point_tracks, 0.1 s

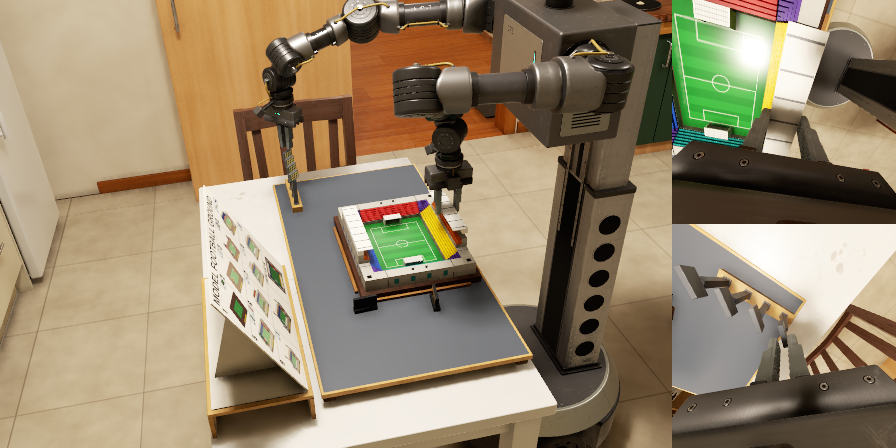R -147 -239 2001, 6 83 56, -83 -27 49, 12. L 286 -42 1727, 6 83 55, 98 -16 13, 37. Base. Camera 1090, -6 -83 -56
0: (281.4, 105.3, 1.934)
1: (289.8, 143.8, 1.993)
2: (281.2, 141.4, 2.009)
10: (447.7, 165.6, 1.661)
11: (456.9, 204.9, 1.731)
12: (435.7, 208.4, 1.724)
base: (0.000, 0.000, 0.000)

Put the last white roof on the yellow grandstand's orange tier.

0: (281.4, 105.3, 1.934)
1: (289.9, 143.8, 1.993)
2: (281.2, 141.4, 2.009)
10: (447.5, 167.6, 1.664)
11: (454.8, 207.1, 1.734)
12: (437.2, 209.9, 1.728)
